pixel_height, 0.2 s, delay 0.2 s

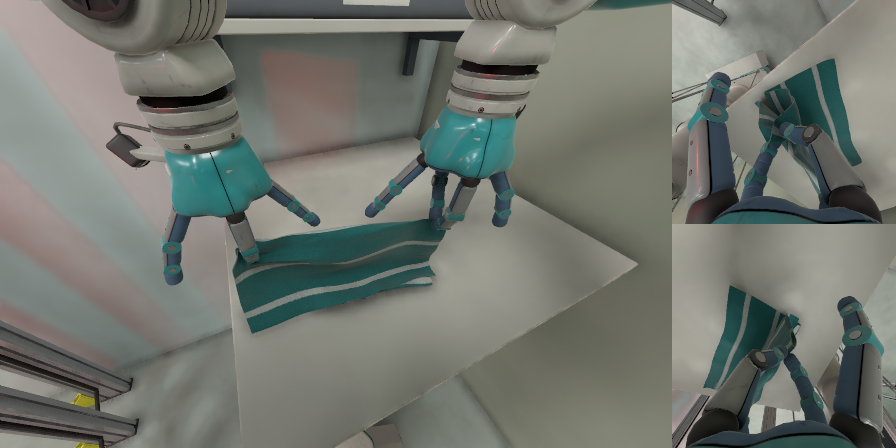R 128 183 217, 0 100 1, -10 1 -100, 0, tips 0 -4 124, 75 0 122, 0 9 123, -83 0 119. L -101 193 174, 0 100 1, -51 -1 86, 0, tips 0 3 122, 75 0 122, 0 -8 122, -85 0 118. Base. Head -6 42. Camera 297, 0 67 74, 100 0 0

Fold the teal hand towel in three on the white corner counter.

R459220135499500500500t500528477i500500500m500463466r500500500 L241254124500500500500t500474478i500500500m500536468r499500500 B500500500
